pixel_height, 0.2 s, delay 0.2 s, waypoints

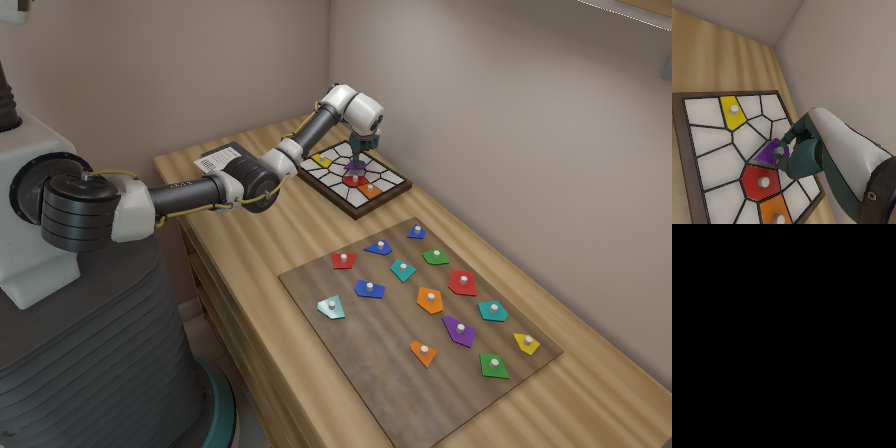R 86 702 1026, 0 100 0, 14 0 99, 3, tips 16 34 124, 16 58 126, 7 44 68, -10 41 61, -22 40 55. Base. Camera 772, 3 68 73, 100 -4 0

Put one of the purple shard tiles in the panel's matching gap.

R355163053500504500498t499505500i500496498m500500500r499499500l500500500 B500501500
